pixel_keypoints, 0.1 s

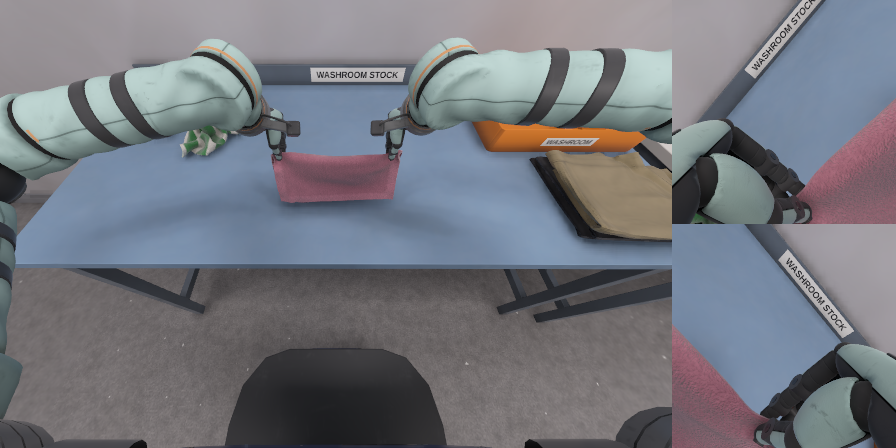R 115 -151 464, 0 52 85, -5 -85 52, 1, tips 14 29 105, 18 41 105, 2 42 104. L -116 -150 463, 1 52 85, -5 85 -52, 0, tips 12 -29 105, 18 -41 105, 3 -40 106. Base. Head 0 46. Camera 1274, 0 -52 -85

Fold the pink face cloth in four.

R570302503555394506553387499t505541475i497475484m502489493 L427302503443396502444386502t506459476i496525485m502514492
